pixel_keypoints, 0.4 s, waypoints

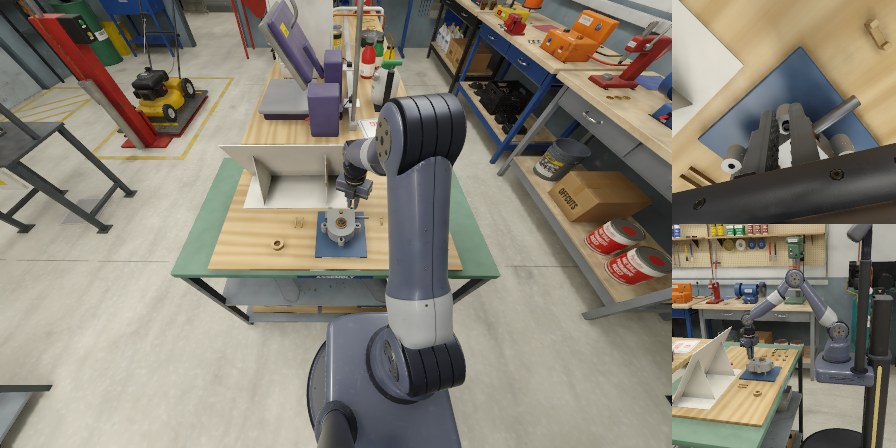R 60 -69 808, 1 58 81, 91 34 -25, 13. Base. Head 0 54. Camera 714, 0 -58 -81

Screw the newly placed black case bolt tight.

R516433499508473487519467510
